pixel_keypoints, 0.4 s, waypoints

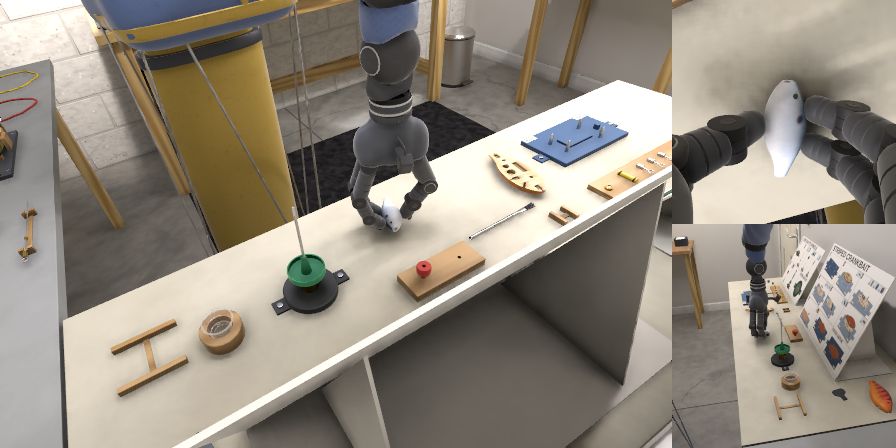R 95 -22 688, 10 74 66, -99 14 -1, 26, tips 0 -25 176, 15 23 178, -15 24 178. Base. Camera 484, -10 -74 -66

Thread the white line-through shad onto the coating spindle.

R547360451557463445538458461t500510497i500491497m500493498 B500500500
